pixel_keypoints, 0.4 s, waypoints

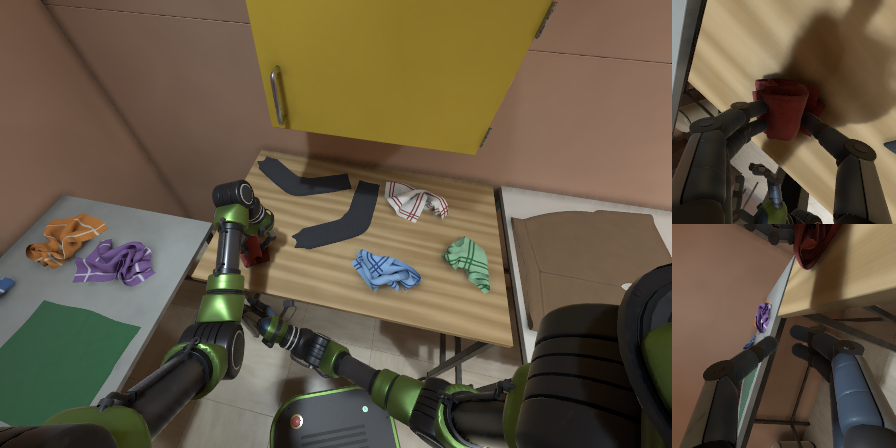R -251 227 807, -79 -40 46, 38 26 89, 14, tips 0 -16 146, 12 15 147, -12 16 146. L -253 71 892, -30 65 70, 87 -11 48, 36, tips 0 27 146, 12 -26 146, -12 -26 147. Base. Head -9 54. Camera 1595, 0 -58 -82

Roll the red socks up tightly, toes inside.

R440656499405619494415619504t500500500i500501500m500500500 L418494491431527499410535503t500503500i500496500m500496500 B500500500 E500500
